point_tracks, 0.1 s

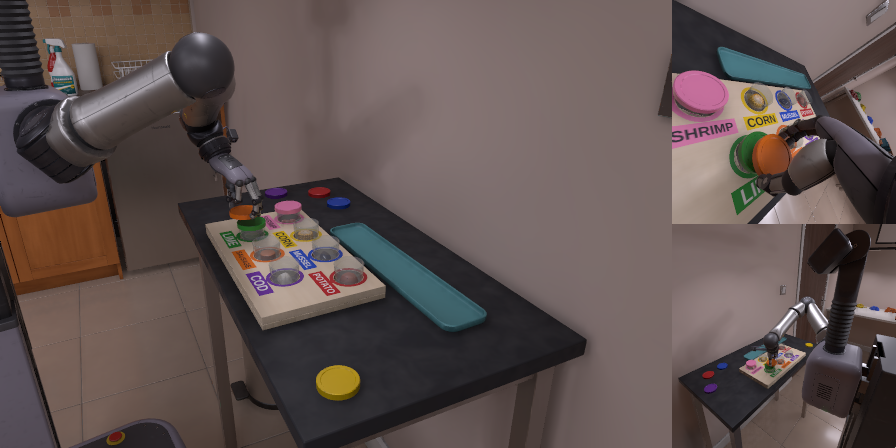R -187 -31 1060, 1 92 40, 79 24 -56, 53, tips 13 7 104, 20 72 105, 5 72 105, -8 36 47. Base. Camera 1336, -2 -92 -40
0: (237.6, 150.2, 1.012)
1: (230.4, 203.8, 1.081)
2: (255.4, 211.7, 1.040)
3: (0.013, 0.007, 0.104)
4: (0.020, 0.072, 0.105)
5: (0.005, 0.072, 0.105)
6: (-0.008, 0.036, 0.047)
base: (0.000, 0.000, 0.000)

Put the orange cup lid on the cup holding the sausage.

0: (252.0, 159.1, 0.957)
1: (248.7, 215.1, 1.025)
2: (265.0, 223.9, 0.983)
3: (0.014, 0.019, 0.103)
4: (0.019, 0.066, 0.105)
5: (0.005, 0.066, 0.104)
6: (-0.008, 0.035, 0.047)
